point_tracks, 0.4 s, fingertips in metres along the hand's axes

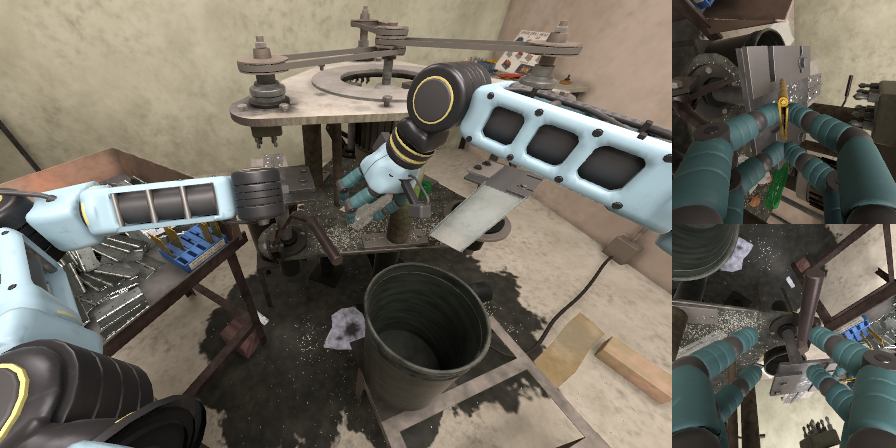R 46 -29 459, -35 49 80, -89 10 -45, 39, tips 19 -28 131, 19 28 131, -19 28 131, -19 -28 131. L -163 -77 578, -25 -16 96, -6 -98 -18, 0, tips 19 8 130, 19 -9 131, -19 -5 130, -19 5 130. Base. Head 29 40. Camera 572, 0 -76 -65
0: (397.7, 159.8, 0.363)
1: (374.9, 205.2, 0.472)
2: (346.5, 207.7, 0.445)
3 thumb: (0.019, -0.028, 0.131)
4 index: (0.019, 0.028, 0.131)
5 middle: (-0.019, 0.028, 0.131)
6 ring: (-0.019, -0.028, 0.131)
10: (260.0, 190.1, 0.463)
11: (261.2, 183.6, 0.576)
12: (262.2, 192.8, 0.580)
13 thumb: (0.019, 0.008, 0.130)
14 index: (0.019, -0.009, 0.131)
15 middle: (-0.019, -0.005, 0.130)
16 ring: (-0.019, 0.005, 0.130)
base: (0.000, 0.000, 0.000)
head: (0.499, 0.701)

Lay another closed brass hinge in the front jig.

0: (397.7, 159.8, 0.362)
1: (375.0, 205.3, 0.472)
2: (346.3, 207.8, 0.445)
10: (281.3, 212.0, 0.517)
11: (275.5, 195.8, 0.623)
12: (277.0, 203.8, 0.630)
13 thumb: (0.019, -0.011, 0.120)
14 index: (0.019, 0.021, 0.112)
15 middle: (-0.019, 0.022, 0.111)
16 ring: (-0.019, -0.022, 0.112)
head: (0.500, 0.702)
